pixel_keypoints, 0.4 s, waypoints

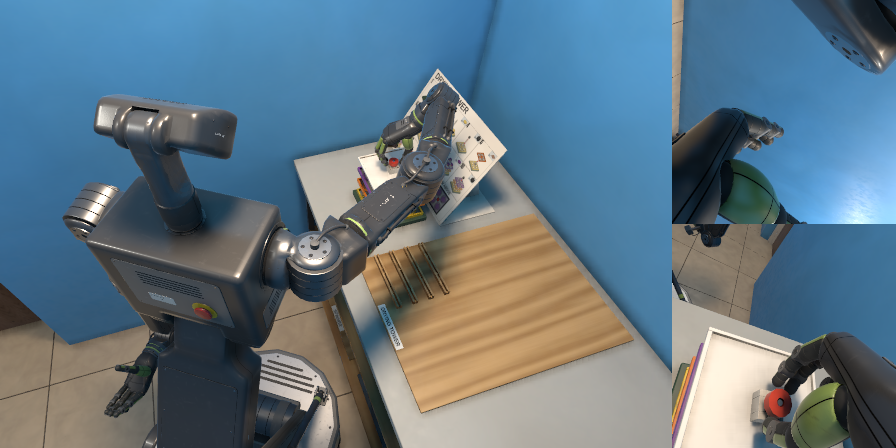R 164 -180 1258, 1 64 77, -100 -4 5, 30, tips 15 24 125, 23 69 125, 6 70 125, -10 40 66, -21 39 59. L -565 432 1150, -34 -4 -94, 7 -100 2, 96, tips 15 12 123, 21 -106 124, 4 -106 125, -13 -107 122, -28 -104 102. Base. Camera 1854, -1 -64 -77

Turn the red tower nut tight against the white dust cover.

R560353501563404501550403501t500506500i500496500m500495500r500499500l500500499 L316727500284713501281780500 B500500500
